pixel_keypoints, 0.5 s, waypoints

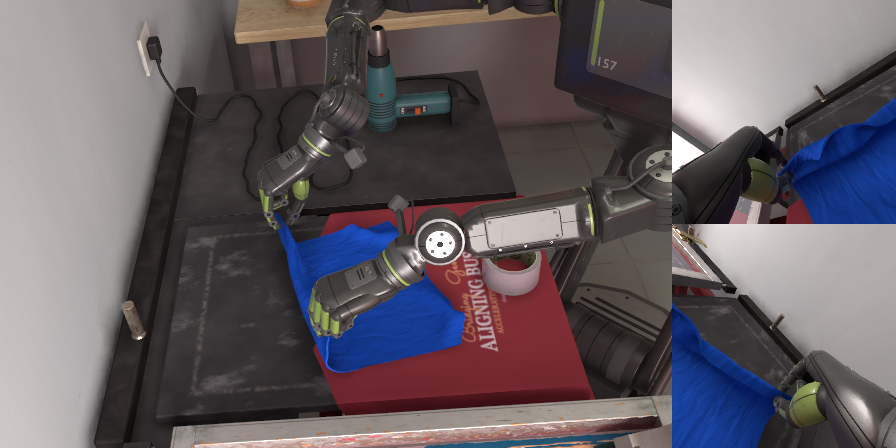R -91 -4 1319, -7 79 61, -93 17 -32, 0, tips 16 39 123, 16 56 124, 7 45 63, -10 43 56, -22 42 51. L -11 153 1119, -24 77 59, 94 4 34, 0, tips 16 -40 123, 16 -57 124, 6 -45 63, -10 -43 56, -22 -42 51. Camera 946, -8 -74 -66

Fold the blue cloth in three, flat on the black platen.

R465416513475497515464501516t501510496i502489496m500500500r500500500l500500500 L530567514530654518517657519t500492497i502510496m500500501r500501500l501501501
